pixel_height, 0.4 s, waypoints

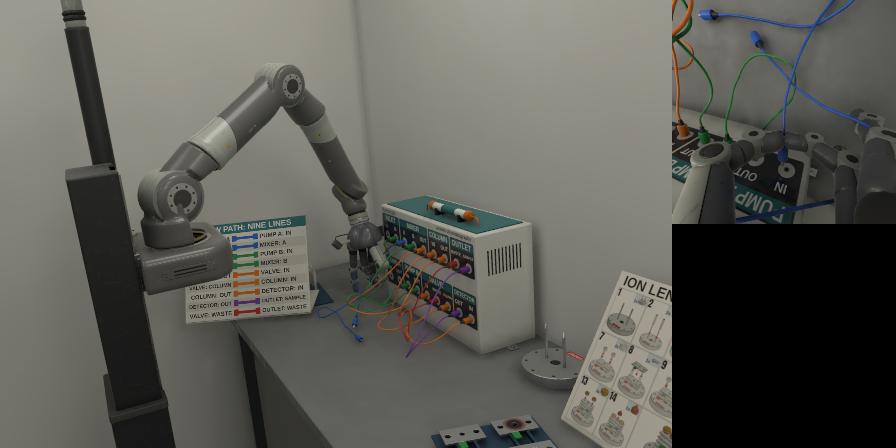R 55 611 1688, 19 95 -24, -41 30 86, 0, tips 0 -11 158, 30 95 176, 0 9 160, -30 84 180. Base. Camera 689, -3 25 97, 99 11 0

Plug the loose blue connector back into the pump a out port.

R378282069496498500500t500506496i500500500m500490494r500510495 B500500500
